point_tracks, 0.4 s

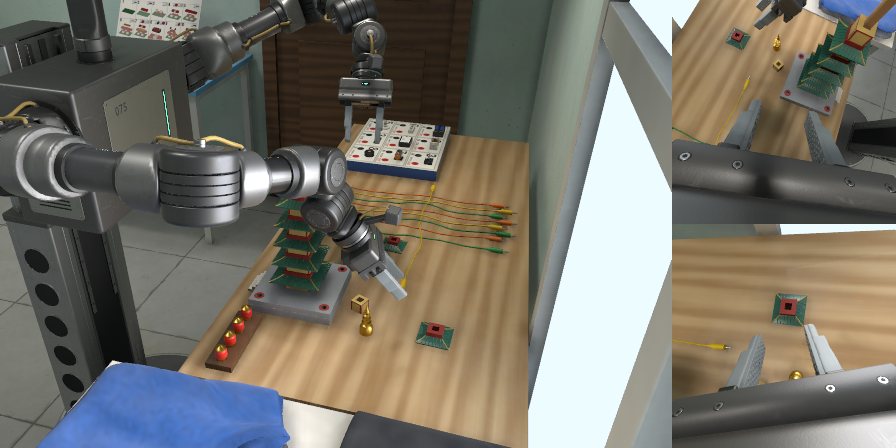R 112 108 1083, 61 68 41, 0 51 -86, 47. L 56 -183 1244, -7 99 -14, -99 -6 9, 51. Base. Camera 762, 1 -86 -51
0: (357.4, 238.0, 1.034)
1: (394.7, 271.3, 1.112)
2: (398.1, 293.3, 1.054)
10: (365.5, 81.2, 1.262)
11: (344.9, 134.9, 1.247)
12: (378.6, 136.5, 1.241)
base: (0.000, 0.000, 0.000)

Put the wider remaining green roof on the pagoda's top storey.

0: (392.1, 253.2, 1.069)
1: (431.6, 291.0, 1.127)
2: (426.6, 312.8, 1.072)
10: (365.6, 81.2, 1.262)
11: (344.9, 134.9, 1.248)
12: (378.6, 136.5, 1.241)
base: (0.000, 0.000, 0.001)
